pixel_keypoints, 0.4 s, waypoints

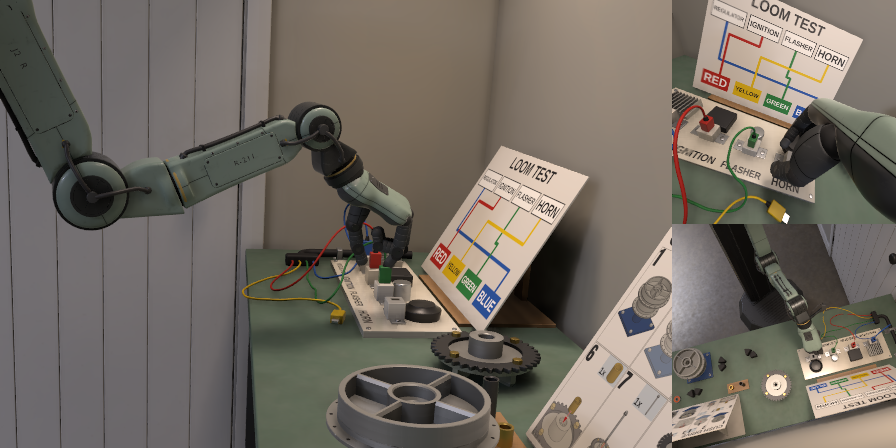R 68 56 1352, -9 89 45, 100 8 4, 15, tips 20 33 149, 20 80 150, 8 54 87, -13 48 79. Base. Camera 431, 5 -98 -20

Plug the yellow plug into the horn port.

R528443525510549488529551486t501500500i500500500m500499502r500500500 B500500500
